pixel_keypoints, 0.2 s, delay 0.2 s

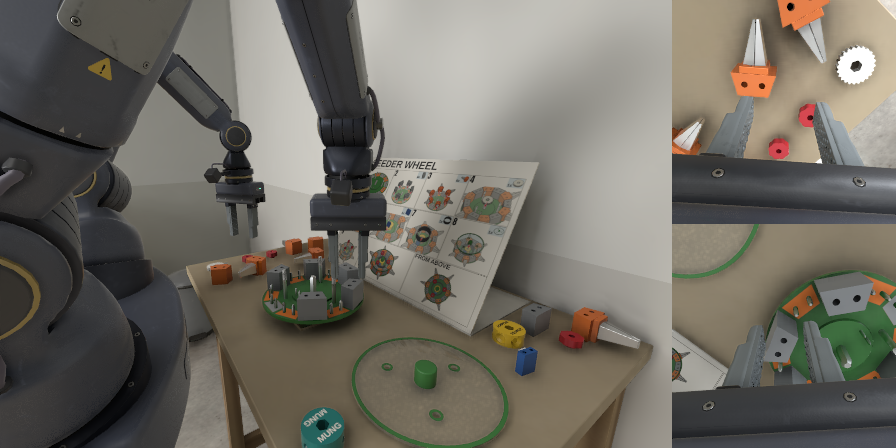R 20 73 505, 1 95 30, -100 0 5, 32. L -226 19 766, 2 97 23, -91 -8 41, 49. Base. Camera 300, -2 -97 -24

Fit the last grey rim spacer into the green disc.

R589472327594588378561595345 L403437500
